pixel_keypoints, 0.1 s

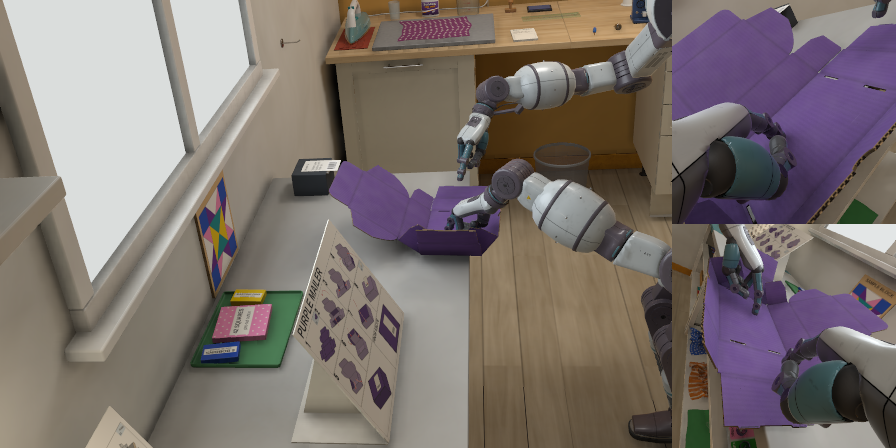R 403 -161 2415, -4 94 34, -68 23 -70, 0, tips 44 96 118, 40 136 150, 7 50 80. L 363 48 2130, 9 86 51, 85 19 -48, 0, tips 45 -96 117, 40 -138 149, 7 -50 80. Base. Camera 1941, -11 -87 -48

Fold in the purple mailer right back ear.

R635361500t500500500i501499499m500500500 L632471504638532502631529502t500500501i499506503m500500500 B500500500
